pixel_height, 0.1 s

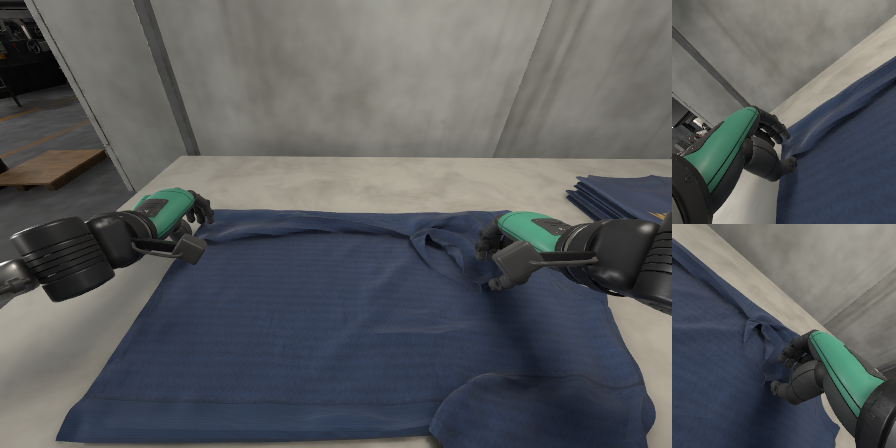R 230 291 270, 1 97 25, 2 -25 97, 29, tips 15 24 125, 21 69 125, 4 69 125, -13 69 122, -27 72 109. L -237 298 365, 1 87 50, -2 50 -87, 29, tips 15 -24 124, 21 -69 126, 4 -69 125, -12 -70 122, -28 -71 109. Base. Head 0 18. Camera 331, 0 61 79, 100 0 0

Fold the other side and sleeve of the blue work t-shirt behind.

R492265046500500500499t500500500i500500500m500500500r500500500l500500500 L200228039500500500499t500500500i500499500m500499499r500500500l500500500 B500500500
